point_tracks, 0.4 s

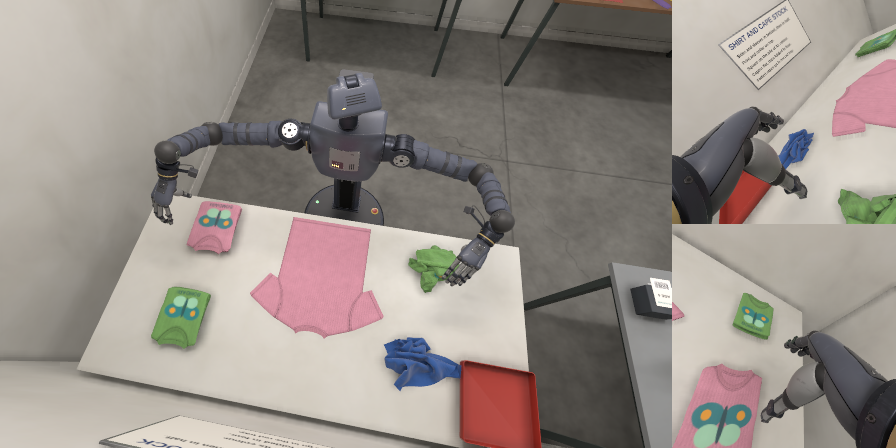R -570 -57 1119, 0 41 91, -43 82 -38, 96, tips 15 -12 123, 21 106 124, 4 106 125, -13 107 122, -28 104 102. L 402 154 1065, -31 64 71, 60 -45 66, 96, tips 15 12 123, 21 -106 124, 4 -106 125, -13 -107 122, -28 -104 102. Base. Camera 1298, 1 -42 -91
0: (161.3, 190.5, 1.010)
1: (187.9, 194.8, 1.141)
2: (168.1, 220.4, 1.098)
3: (0.015, -0.012, 0.123)
4: (0.021, 0.106, 0.124)
5: (0.004, 0.106, 0.125)
6: (-0.013, 0.107, 0.122)
7: (-0.028, 0.104, 0.102)
10: (472.9, 247.3, 0.980)
11: (456.8, 258.6, 1.104)
12: (445.2, 276.9, 1.027)
13: (0.015, 0.012, 0.123)
14: (0.021, -0.106, 0.124)
15: (0.004, -0.106, 0.125)
16: (-0.013, -0.107, 0.122)
17: (-0.028, -0.104, 0.102)
base: (0.000, 0.000, 0.000)

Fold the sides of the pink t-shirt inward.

0: (161.3, 190.6, 1.010)
1: (187.8, 194.9, 1.141)
2: (168.1, 220.5, 1.097)
10: (465.5, 266.7, 1.038)
11: (451.1, 272.4, 1.165)
12: (437.3, 290.6, 1.095)
